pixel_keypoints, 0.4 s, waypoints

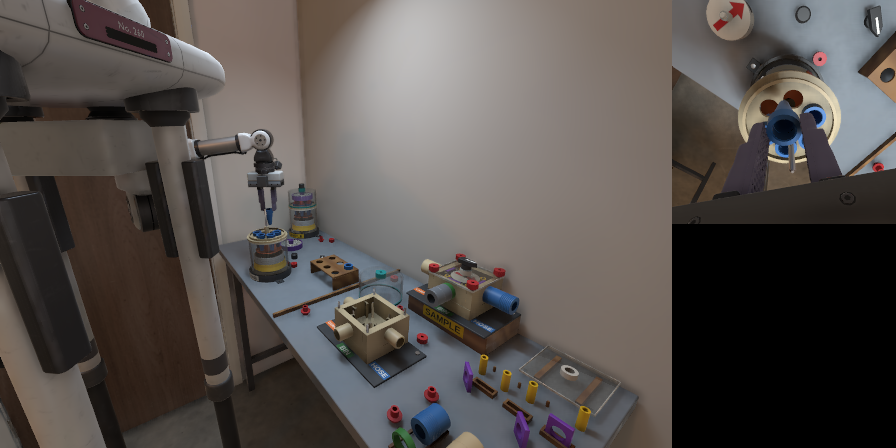R -232 -59 1044, 2 95 31, 99 1 -10, 29. Base. Camera 491, -2 -95 -31

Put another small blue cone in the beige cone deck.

R422431499420483497431482500 B500500500
